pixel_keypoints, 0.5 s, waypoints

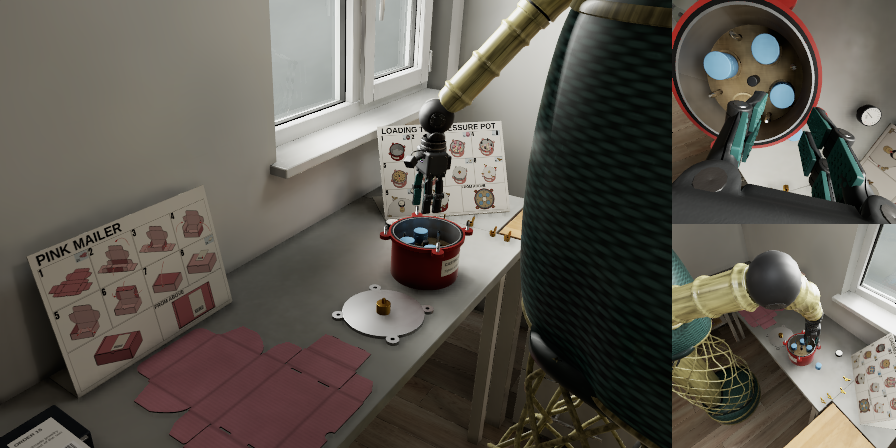R 239 -57 1555, -4 90 43, -28 -42 86, 48. Base. Camera 810, 0 -90 -44

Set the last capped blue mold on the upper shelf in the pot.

R609410552613477554598465548 B500500500
